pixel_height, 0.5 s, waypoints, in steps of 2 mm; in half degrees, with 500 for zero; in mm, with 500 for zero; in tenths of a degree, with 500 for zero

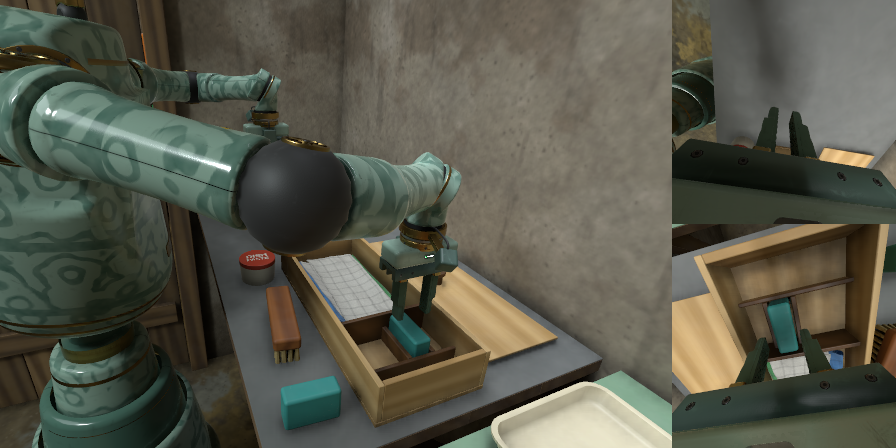R 136 367 524, 0 100 0, -91 0 -40, 43. L -175 276 1015, 1 100 0, 92 -1 39, 16. Base. Camera 1263, 1 39 92, 100 -3 0

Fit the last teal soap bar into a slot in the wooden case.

R403304455500501500542 L267169493 B500500500
